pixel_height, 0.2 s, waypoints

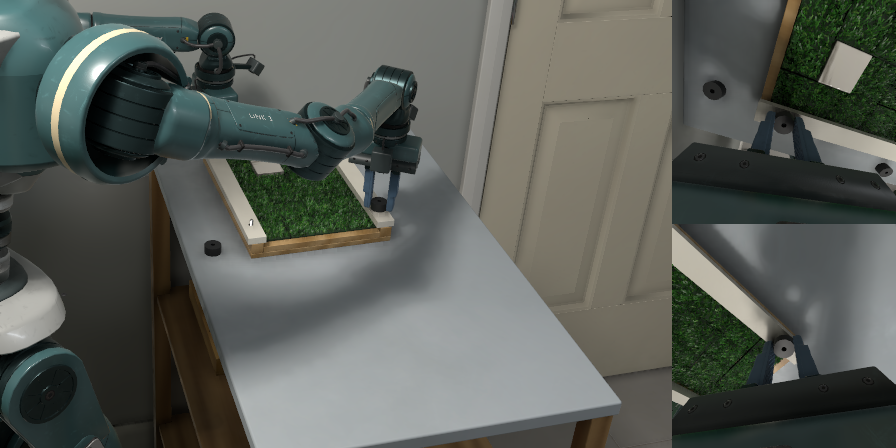R 141 945 1604, -1 100 0, 97 1 -23, 27. L -150 946 1766, 0 100 0, 43 0 -90, 25. Base. Camera 1001, 4 53 85, 100 -7 0

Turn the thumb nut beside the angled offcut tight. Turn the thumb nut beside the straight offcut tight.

R378200056500556500496 L213143056500556500497
